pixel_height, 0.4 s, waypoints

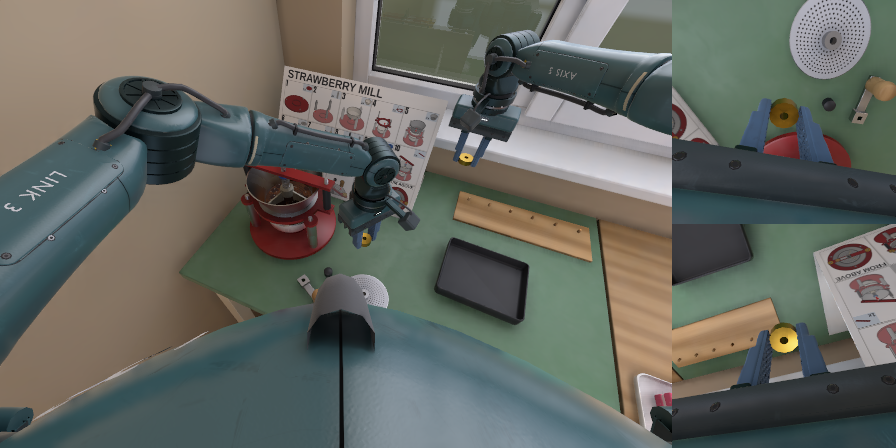R 283 418 500, 1 100 0, -88 1 48, 27. L 61 517 357, -1 100 -1, -84 -1 -54, 29. Base. Head 1 53. Camera 619, 0 79 61, 100 0 0

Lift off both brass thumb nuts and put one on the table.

R466156203500500500494 L361257023500522500490 B500500500 E500500
